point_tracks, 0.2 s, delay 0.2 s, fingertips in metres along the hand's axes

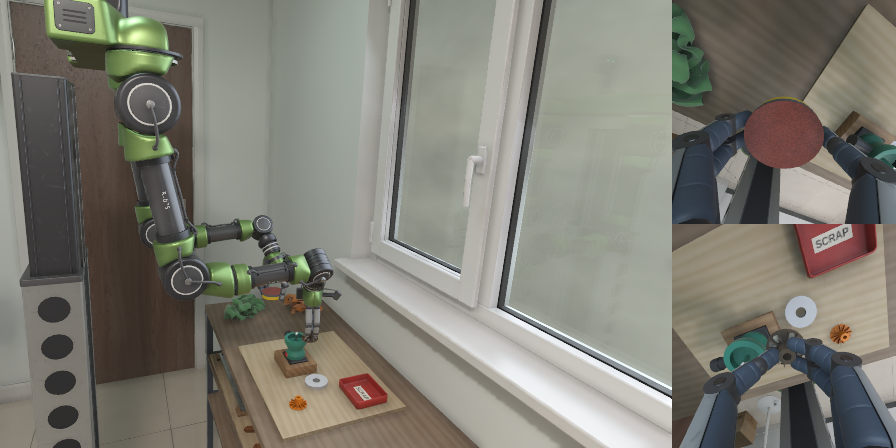R -76 315 1281, -6 97 22, 17 23 -96, 8, tips 0 -12 145, 12 12 146, -12 14 146. L -224 245 1531, -6 97 22, 77 18 -62, 67, tips 0 43 145, 12 -41 147, -12 -41 146. Base. Camera 1526, 6 -97 -22
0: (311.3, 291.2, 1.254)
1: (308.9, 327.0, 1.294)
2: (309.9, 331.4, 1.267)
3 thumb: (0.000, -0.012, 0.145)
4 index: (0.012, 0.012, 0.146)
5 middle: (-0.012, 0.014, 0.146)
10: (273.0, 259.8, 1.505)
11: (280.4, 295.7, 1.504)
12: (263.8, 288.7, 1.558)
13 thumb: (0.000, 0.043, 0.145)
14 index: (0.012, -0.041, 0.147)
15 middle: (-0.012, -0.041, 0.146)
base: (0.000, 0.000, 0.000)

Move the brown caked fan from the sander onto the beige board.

0: (330.8, 314.0, 1.180)
1: (327.9, 352.1, 1.215)
2: (329.0, 355.7, 1.196)
3 thumb: (0.000, -0.006, 0.143)
4 index: (0.012, 0.005, 0.144)
5 middle: (-0.012, 0.008, 0.144)
10: (273.0, 259.8, 1.505)
11: (278.9, 295.0, 1.509)
12: (265.2, 289.2, 1.553)
13 thumb: (0.000, 0.025, 0.142)
14 index: (0.012, -0.028, 0.145)
15 middle: (-0.012, -0.028, 0.145)
